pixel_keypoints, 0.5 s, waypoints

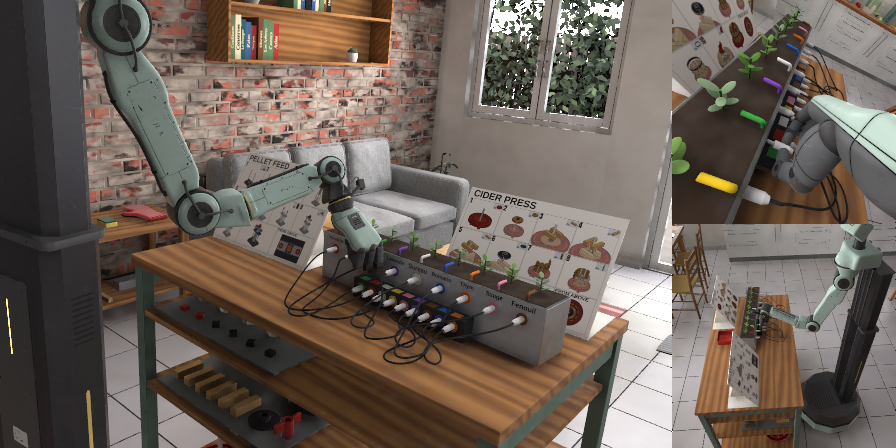R 70 115 1548, -1 86 51, 61 41 -68, 0, tips 23 41 128, 25 67 130, 8 54 76, -13 52 67. Base. Camera 1468, 5 -96 -28

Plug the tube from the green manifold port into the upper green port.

R531504505525562505532569502t501510496i502491495m500500500r500500500
